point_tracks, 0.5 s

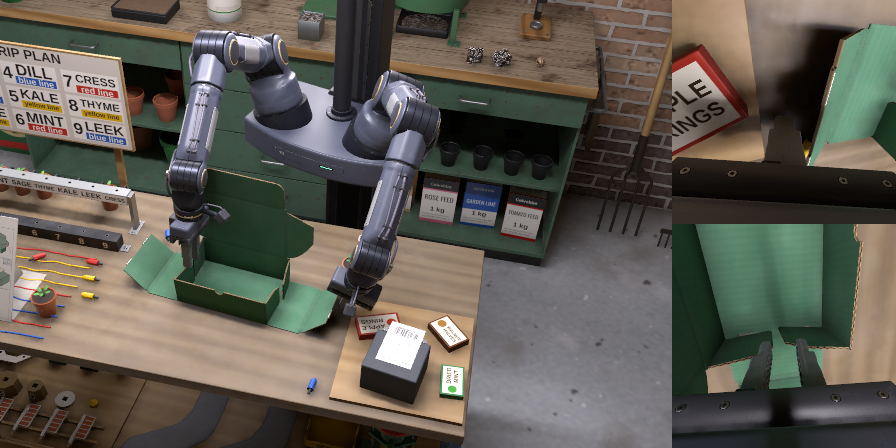R -342 81 1832, -7 83 55, -30 51 -81, 26. L 18 195 1810, -25 54 81, -90 -44 1, 0. Base. Camera 2160, 4 -76 -65
0: (188.5, 214.6, 1.766)
1: (194.5, 252.1, 1.850)
2: (185.8, 262.6, 1.813)
10: (356.6, 282.2, 1.713)
11: (338.9, 304.6, 1.811)
12: (346.6, 308.4, 1.810)
base: (0.000, 0.000, 0.000)

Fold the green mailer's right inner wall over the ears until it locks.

0: (188.6, 217.5, 1.772)
1: (194.9, 254.0, 1.858)
2: (186.0, 265.0, 1.820)
10: (348.5, 285.7, 1.710)
11: (323.8, 298.3, 1.810)
12: (330.7, 303.1, 1.813)
